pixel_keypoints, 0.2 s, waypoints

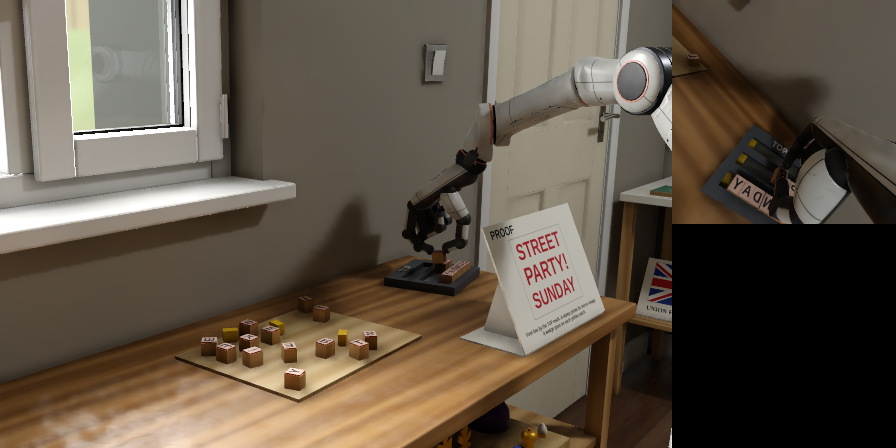R 215 64 1664, 11 99 13, -88 4 47, 7, tips 24 46 154, 25 85 157, 9 64 89, -14 60 80, -31 59 73. Base. Camera 1218, 1 -98 -21

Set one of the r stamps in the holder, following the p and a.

R595459500605543501597544499t501512495i502489495m500500500r500500500l501500500 B500500500
